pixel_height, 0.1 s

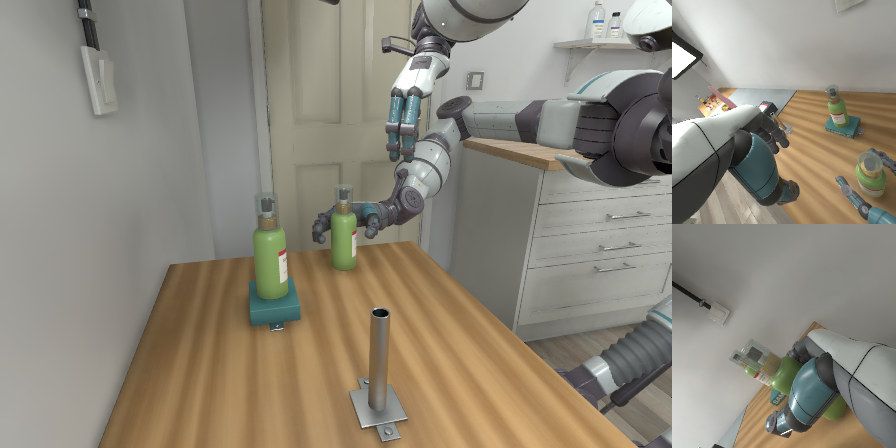R 18 299 775, -19 5 -98, -98 4 19, 86, tips 21 6 153, 30 115 155, 6 110 155. L 129 113 721, -3 100 -1, 35 2 94, 60, tips 22 -18 153, 34 -98 155, 9 -98 154. Camera 390, 0 34 94, 100 1 0

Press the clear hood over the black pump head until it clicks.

R345225094500500500499t500500500i500497500m500500500 L409145280499500498501t500499500i500501500m500501500
